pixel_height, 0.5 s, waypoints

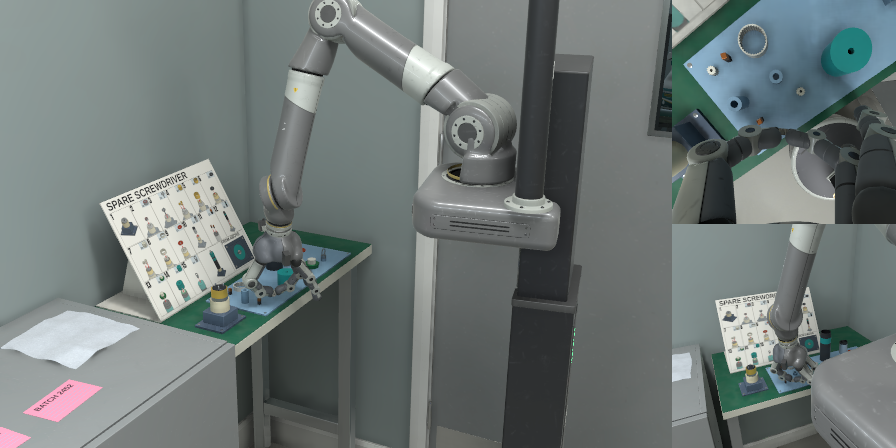R -145 871 1945, -9 97 20, 91 0 41, 4, tips 0 -15 158, 30 99 175, 0 12 160, -30 97 175. Base. Camera 899, 0 34 94, 100 0 0

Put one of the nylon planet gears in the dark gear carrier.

R274290027464509486496t500503498i500496501m500494497r500497501 B500500500
